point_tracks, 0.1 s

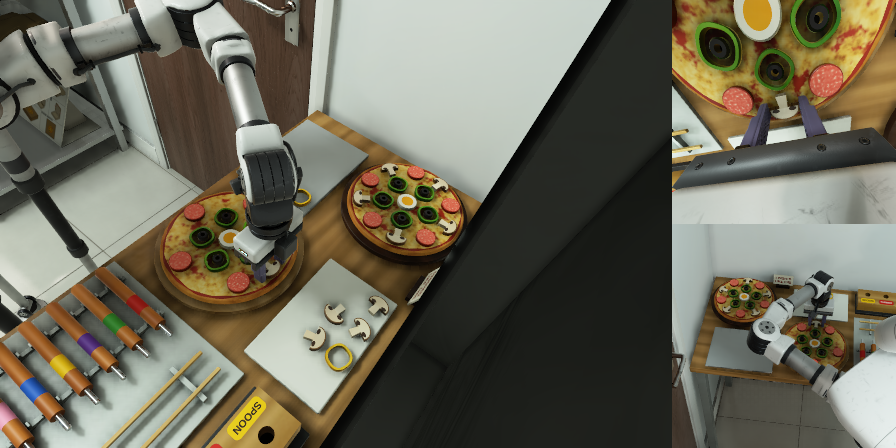R -116 73 727, -12 61 79, 60 -59 54, 40. Base. Camera 674, 11 -61 -79
0: (268.4, 223.3, 0.633)
1: (257.0, 276.0, 0.711)
2: (280.5, 253.9, 0.744)
base: (0.000, 0.000, 0.000)

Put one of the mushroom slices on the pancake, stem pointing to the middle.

0: (268.5, 223.9, 0.633)
1: (255.5, 278.1, 0.709)
2: (282.1, 253.0, 0.746)
